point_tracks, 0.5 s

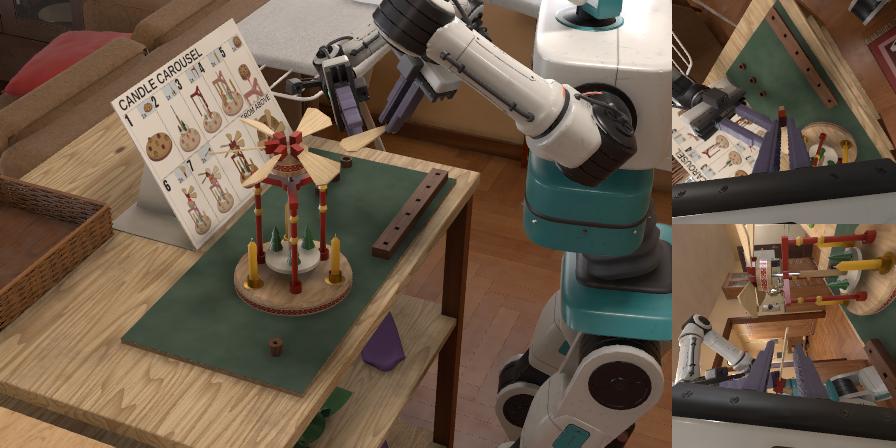R 36 -157 1919, 16 56 -81, 20 79 58, 32. L 93 -175 1901, -37 60 71, 51 77 -39, 11. Base. Camera 1109, 0 -85 -53
0: (344.0, 98.5, 2.017)
1: (352.9, 118.7, 1.904)
2: (358.7, 143.9, 1.934)
10: (419.7, 70.5, 1.816)
11: (394.8, 126.6, 1.895)
12: (385.2, 113.2, 1.907)
base: (0.000, 0.000, 0.000)

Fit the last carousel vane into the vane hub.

0: (344.0, 98.5, 2.016)
1: (353.0, 118.7, 1.904)
2: (358.7, 143.9, 1.934)
10: (410.6, 74.1, 1.770)
11: (394.9, 133.1, 1.852)
12: (381.5, 124.1, 1.858)
